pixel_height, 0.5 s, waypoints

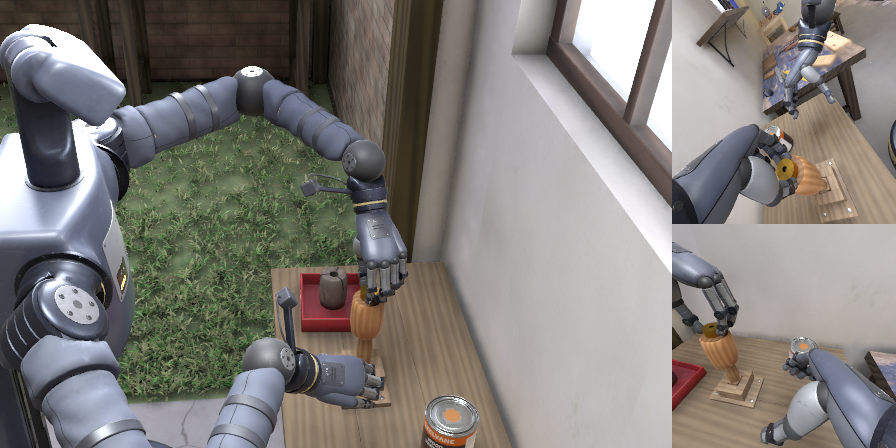R 47 949 918, 0 82 57, 100 0 0, 85, tips 15 -3 125, 21 96 125, 4 96 125, -12 97 122, -28 97 106. L 95 889 1073, -1 100 -1, -32 0 95, 24, tips 15 -28 125, 22 -66 126, 4 -67 126, -12 -61 121, -28 -62 110. Base. Camera 1117, 2 57 82, 100 -4 0

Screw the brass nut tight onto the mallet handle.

R339377168500500500499t500499500i500501500m500500500r500500500l500501500 L367288229500576499485t502487496i499508498m500504499r500500500l500500500 B500500500
